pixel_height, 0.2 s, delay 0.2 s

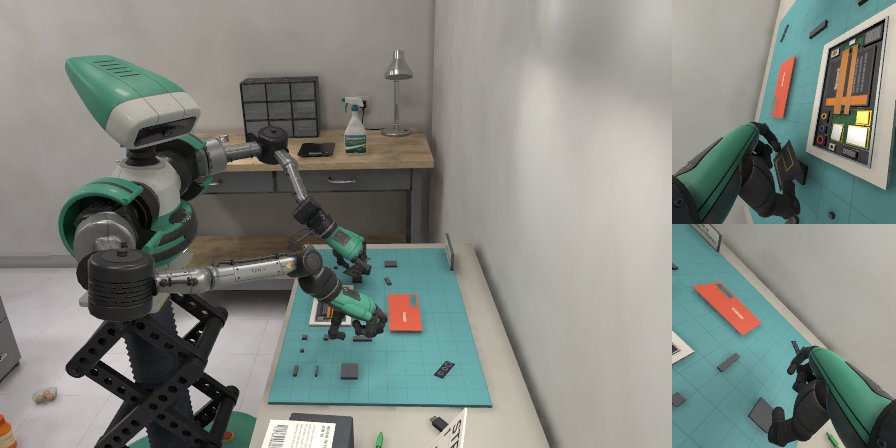R 18 669 924, 0 100 0, 99 0 12, 33, tips 15 14 109, 15 80 110, 6 44 74, -10 40 66, -22 39 59. L 27 708 1285, 28 90 33, -76 0 65, 28, tips 16 -17 107, 16 -77 108, 6 -45 63, -11 -43 56, -22 -42 51. Base. Camera 752, -2 40 92, 100 4 0

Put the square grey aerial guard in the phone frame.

R357337083500500500501t500499501i500500500m500500500r500500500l500500500 L345275043500470500485t500492498i501509497m500500500r500500500l501500500
